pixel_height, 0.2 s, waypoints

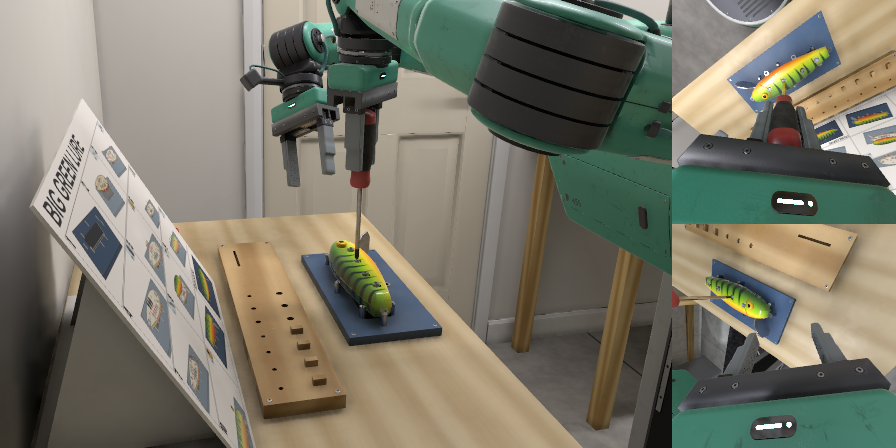R -31 276 991, 14 86 -49, -68 44 59, 70. L 39 208 826, 0 100 0, -45 0 -89, 29. Base. Camera 387, 1 34 94, 100 -3 0

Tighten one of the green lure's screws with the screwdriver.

R309172111 L360157180500443500490 B500500500
